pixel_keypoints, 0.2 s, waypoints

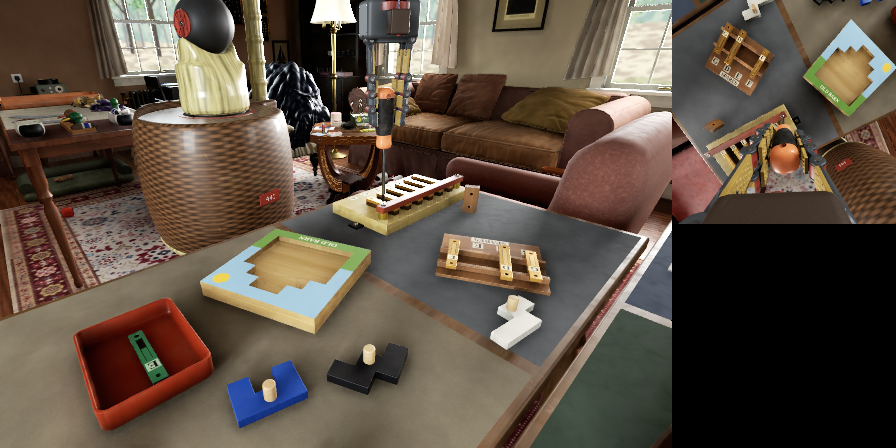R 91 -202 673, 2 90 43, -96 13 -24, 34. Camera 348, -1 -90 -43

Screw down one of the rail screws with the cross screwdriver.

R552225499557332511543337486
